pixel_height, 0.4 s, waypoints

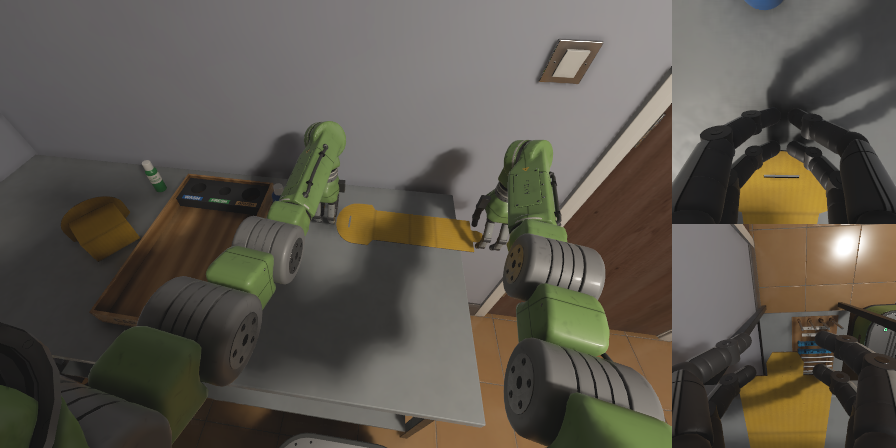R 401 656 518, 0 100 0, -16 0 -99, 60, tips 18 -38 147, 18 38 147, -18 38 147, -18 -37 147. L -26 655 587, 0 100 0, 16 0 99, 5, tips 19 11 146, 18 -11 146, -18 -11 146, -18 11 146. Base. Camera 670, 0 76 65, 100 0 0

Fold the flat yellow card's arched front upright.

R483233012500500500501t500500500i500500500m500500500r500500500 L327216009500500500501t500501500i500500500m500500500r500500500 B500500500
